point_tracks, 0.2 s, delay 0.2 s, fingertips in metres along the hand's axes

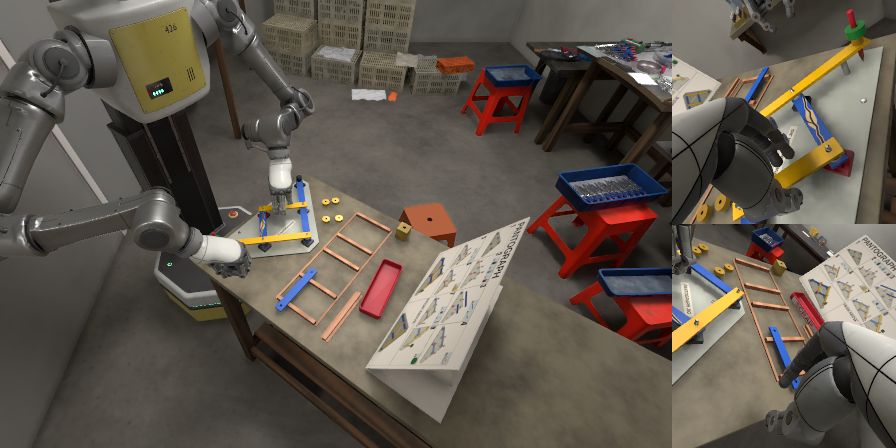R -249 117 839, -2 66 75, 99 -10 12, 16, tips 15 28 134, 16 74 135, 7 47 80, -11 43 71. L -177 -59 1072, -3 66 75, -17 -74 65, 33, tips 15 -26 134, 25 -75 135, 7 -75 135, -11 -43 71. Base. Camera 822, 3 -66 -75
0: (222.6, 240.3, 0.749)
1: (225.9, 271.7, 0.837)
2: (241.0, 269.9, 0.842)
3 thumb: (0.015, 0.028, 0.134)
4 index: (0.016, 0.074, 0.135)
5 middle: (0.007, 0.047, 0.080)
6 ring: (-0.011, 0.043, 0.071)
10: (274.4, 174.6, 0.983)
11: (278.0, 198.2, 1.090)
12: (279.1, 210.1, 1.055)
13 thumb: (0.015, -0.026, 0.134)
14 index: (0.025, -0.075, 0.135)
15 middle: (0.007, -0.075, 0.135)
16 ring: (-0.011, -0.043, 0.071)
base: (0.000, 0.000, 0.000)

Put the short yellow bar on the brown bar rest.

0: (222.8, 240.3, 0.750)
1: (226.0, 271.7, 0.837)
2: (241.2, 269.9, 0.842)
3 thumb: (0.015, 0.028, 0.135)
10: (274.5, 175.6, 0.985)
11: (278.2, 199.4, 1.091)
12: (279.1, 210.5, 1.059)
13 thumb: (0.015, -0.030, 0.134)
14 index: (0.025, -0.074, 0.135)
15 middle: (0.007, -0.072, 0.135)
